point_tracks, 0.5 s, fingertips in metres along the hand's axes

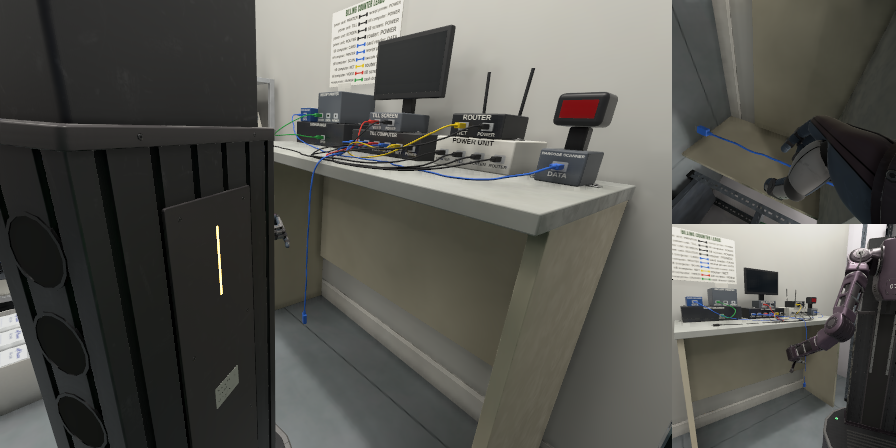R -155 59 815, 48 74 -47, 80 -14 58, 25, tips 12 14 104, 12 66 105, 5 36 62, -8 34 56, -18 32 49. Base. Camera 939, 6 -95 -31
0: (260.5, 212.4, 0.872)
1: (269.0, 246.7, 0.802)
2: (284.3, 243.6, 0.828)
3 thumb: (0.012, 0.014, 0.104)
4 index: (0.012, 0.066, 0.105)
5 middle: (0.005, 0.036, 0.062)
6 ring: (-0.008, 0.034, 0.056)
7 little: (-0.018, 0.032, 0.049)
base: (0.000, 0.000, 0.000)

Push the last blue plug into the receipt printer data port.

0: (260.8, 228.4, 0.887)
1: (269.1, 263.4, 0.817)
2: (284.3, 259.8, 0.844)
3 thumb: (0.012, 0.013, 0.104)
4 index: (0.013, 0.066, 0.105)
6 ring: (-0.008, 0.033, 0.056)
7 little: (-0.018, 0.032, 0.050)
